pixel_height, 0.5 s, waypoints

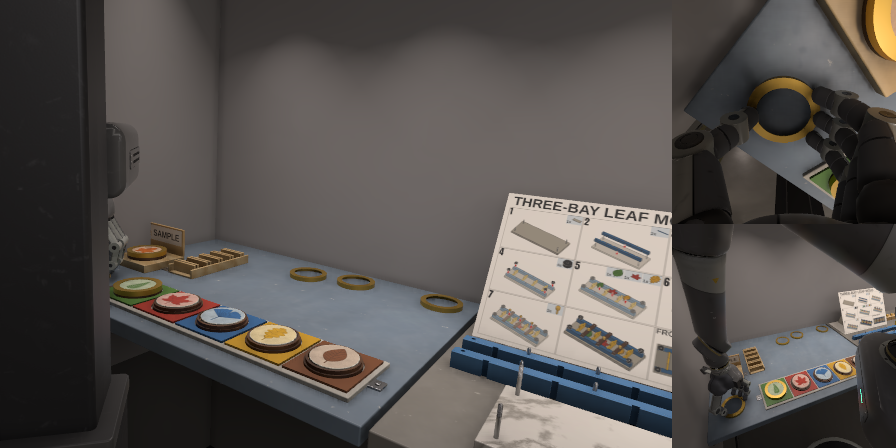R -537 327 1027, 0 100 0, 98 0 19, 64, tips 0 -42 175, 30 39 177, 0 45 178, -30 40 178. Base. Camera 358, 1 19 98, 100 -7 0

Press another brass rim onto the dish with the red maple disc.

R091254056500500500485t500519496i500492499m500487499r500492499 B500500500
